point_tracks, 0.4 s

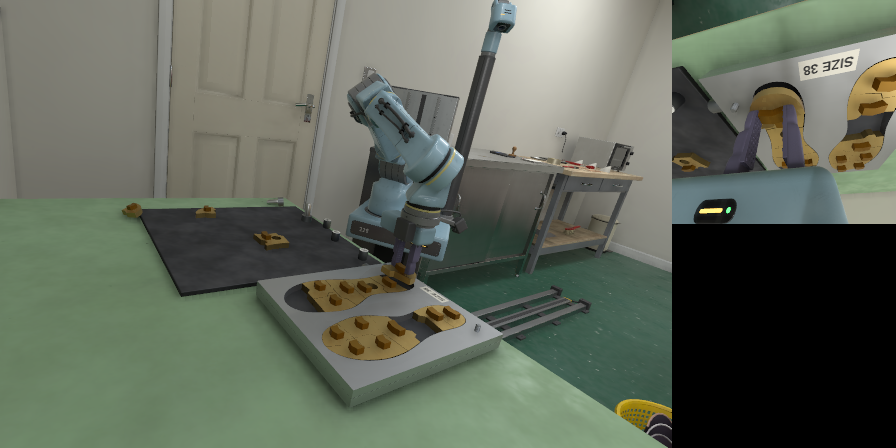R 135 79 717, -16 94 31, 56 34 -75, 26. Camera 336, 17 -94 -31
0: (422.1, 204.2, 0.680)
1: (398.9, 260.5, 0.734)
2: (416.1, 270.9, 0.700)

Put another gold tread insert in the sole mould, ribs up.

0: (422.7, 205.1, 0.681)
1: (403.4, 263.9, 0.725)
2: (410.9, 268.6, 0.710)
